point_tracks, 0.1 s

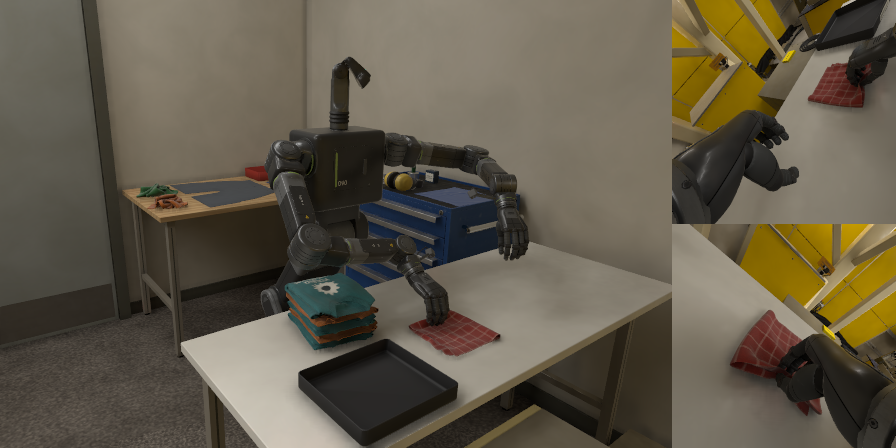R 286 271 1429, 11 99 12, 58 3 -81, 0, tips 17 45 121, 21 59 125, 4 58 125, -13 54 122, -28 56 109. L 515 89 1532, -1 98 21, -2 -21 98, 45, tips 15 -17 124, 21 -76 125, 4 -77 125, -12 -77 121, -28 -80 109. Base. Camera 1482, 2 -96 -29
0: (432.1, 277.2, 1.415)
1: (433.2, 317.7, 1.437)
2: (438.4, 319.0, 1.421)
3: (0.017, 0.045, 0.121)
4: (0.021, 0.059, 0.125)
5: (0.004, 0.058, 0.125)
6: (-0.013, 0.054, 0.122)
7: (-0.028, 0.056, 0.109)
10: (507.1, 213.5, 1.507)
11: (500.1, 249.3, 1.564)
12: (507.5, 255.0, 1.501)
13: (0.015, -0.017, 0.124)
14: (0.021, -0.076, 0.125)
15: (0.004, -0.077, 0.125)
16: (-0.012, -0.077, 0.121)
17: (-0.028, -0.080, 0.109)
base: (0.000, 0.000, 0.000)

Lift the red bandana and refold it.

0: (432.2, 276.1, 1.414)
1: (433.2, 316.6, 1.436)
2: (438.4, 318.0, 1.420)
3: (0.017, 0.056, 0.116)
4: (0.021, 0.048, 0.121)
5: (0.004, 0.054, 0.123)
10: (507.2, 213.5, 1.507)
11: (500.2, 249.4, 1.564)
12: (507.6, 255.0, 1.501)
